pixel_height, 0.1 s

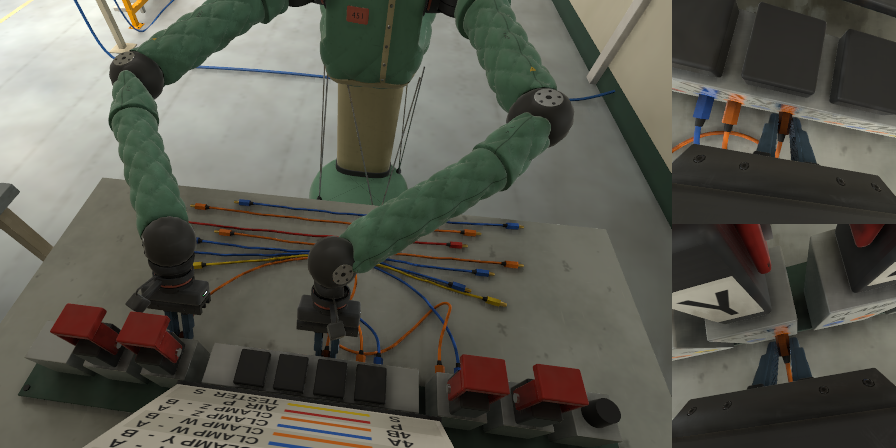R -301 710 245, -6 87 -50, -99 0 13, 17. L -13 711 206, -7 87 -49, -99 0 13, 17. Base. Camera 764, 1 81 59, 100 -1 0

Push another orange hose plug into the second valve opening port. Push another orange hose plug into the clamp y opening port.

R181333054500500500514 L325354053500500500514 B500500500
